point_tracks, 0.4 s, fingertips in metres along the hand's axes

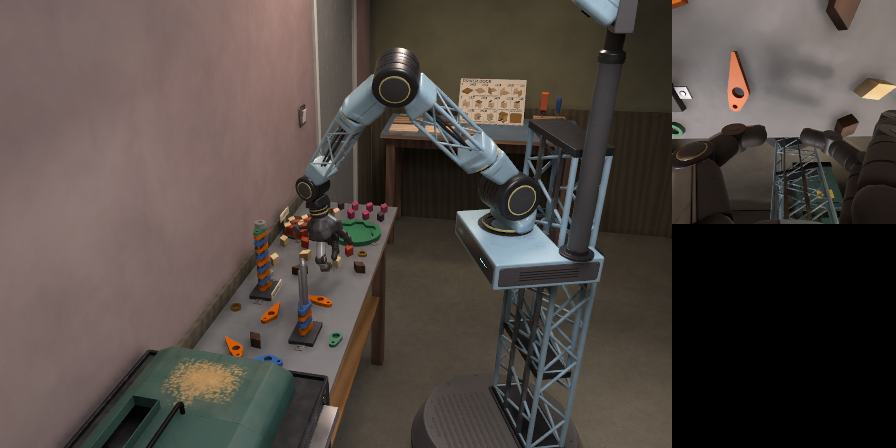R -14 130 1864, 21 90 38, 30 -43 85, 40, tips 0 -33 157, 30 123 159, 0 30 160, -30 125 157. Base. Camera 1017, -2 -90 -43
0: (322.8, 229.7, 1.818)
1: (327.9, 267.1, 1.838)
2: (333.5, 258.1, 1.890)
3 thumb: (0.000, -0.033, 0.157)
4 index: (0.030, 0.123, 0.159)
5 middle: (0.000, 0.030, 0.160)
6 ring: (-0.030, 0.125, 0.157)
base: (0.000, 0.000, 0.000)

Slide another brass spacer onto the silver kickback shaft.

0: (339.5, 224.4, 1.909)
1: (339.9, 260.1, 1.933)
2: (348.6, 252.2, 1.979)
3 thumb: (0.000, -0.033, 0.158)
4 index: (0.030, 0.125, 0.156)
